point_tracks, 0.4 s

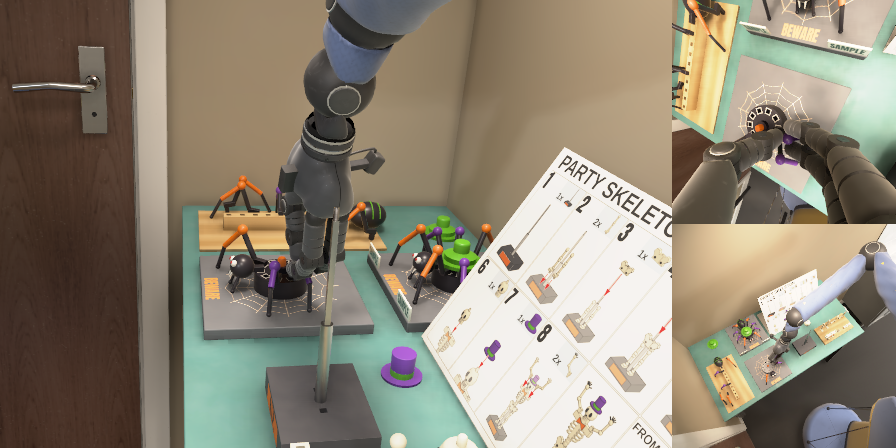R -44 41 921, -18 73 66, 41 67 -62, 0, tips 0 -12 177, 15 9 179, -15 12 179. Base. Camera 1276, 8 -92 -37
0: (316.7, 184.2, 0.841)
1: (298.7, 248.8, 0.927)
2: (304.5, 259.5, 0.914)
3: (0.000, -0.012, 0.177)
4: (0.015, 0.009, 0.179)
5: (-0.015, 0.012, 0.179)
base: (0.000, 0.000, 0.000)

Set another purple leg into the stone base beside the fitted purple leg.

0: (316.3, 188.3, 0.844)
1: (298.5, 252.4, 0.930)
2: (304.3, 263.0, 0.917)
3: (0.000, -0.010, 0.176)
4: (0.015, 0.007, 0.179)
5: (-0.015, 0.010, 0.178)
